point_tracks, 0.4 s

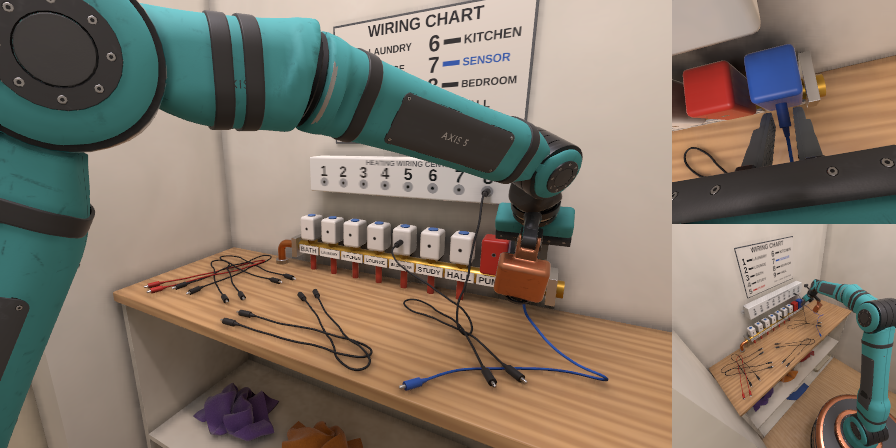R 358 66 673, 30 69 66, 86 10 -50, 22. Camera 366, -2 -97 -25
0: (533.2, 212.6, 0.594)
1: (516.8, 257.1, 0.683)
2: (542.3, 260.5, 0.662)

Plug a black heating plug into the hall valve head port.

0: (545.3, 197.4, 0.523)
1: (508.5, 254.2, 0.605)
2: (534.9, 254.7, 0.601)
